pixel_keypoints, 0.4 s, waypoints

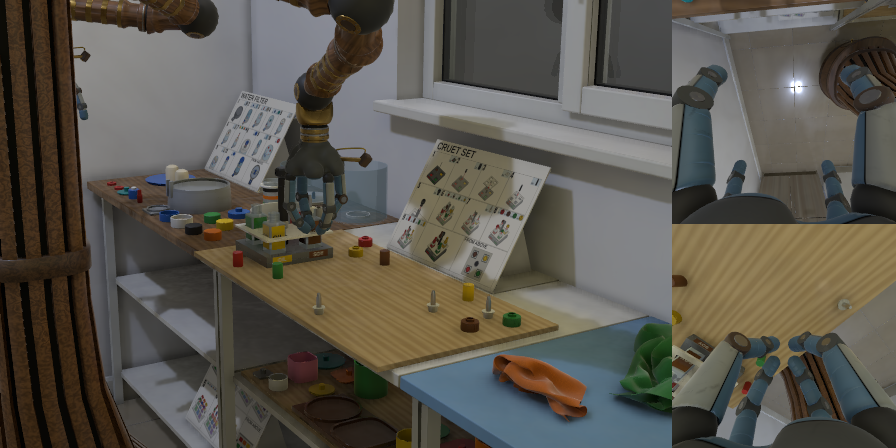R -43 0 2132, 0 97 26, -87 13 -47, 25, tips 0 -22 179, 22 0 179, 0 22 179, -22 0 179. L -771 -300 2698, 0 97 25, 94 8 -32, 195, tips 0 110 179, 110 0 179, 0 -110 179, -110 0 179. Base. Camera 698, 0 -97 -25

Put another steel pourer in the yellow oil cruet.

R481448456492531457470537455t500499500i501500500m500501500r499500500 L210265500
